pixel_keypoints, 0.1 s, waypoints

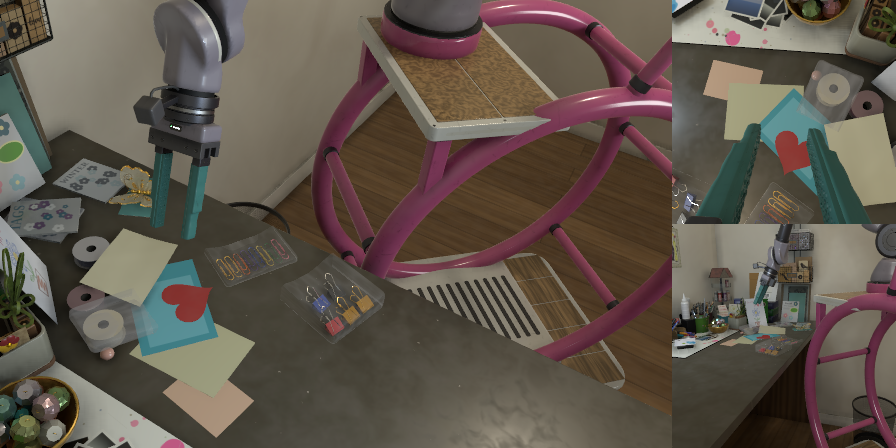R -211 -1 809, -20 94 29, -88 -30 36, 40. Camera 1498, 10 -73 -67

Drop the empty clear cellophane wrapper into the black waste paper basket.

R318390513323531514290511512
